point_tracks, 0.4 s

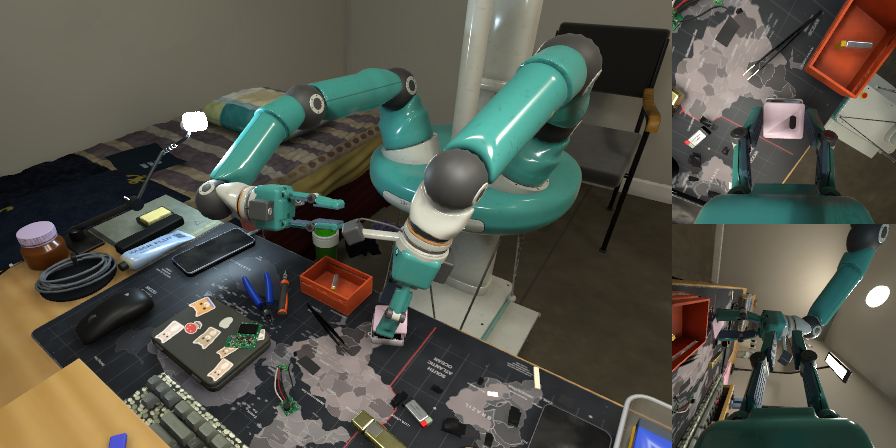R -6 -15 693, 90 12 -42, 4 -98 -19, 20. L 76 130 649, -28 78 56, 15 -54 83, 53. Camera 503, -2 -84 -54
0: (267.6, 205.5, 0.743)
1: (330.7, 225.8, 0.697)
2: (331.7, 200.8, 0.689)
10: (417.9, 250.0, 0.582)
11: (388.1, 294.1, 0.680)
12: (385.6, 329.3, 0.619)

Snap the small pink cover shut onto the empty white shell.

0: (267.7, 205.4, 0.743)
1: (330.8, 225.7, 0.697)
2: (331.8, 200.7, 0.689)
10: (416.0, 258.9, 0.591)
11: (386.2, 303.0, 0.685)
12: (383.8, 334.5, 0.630)
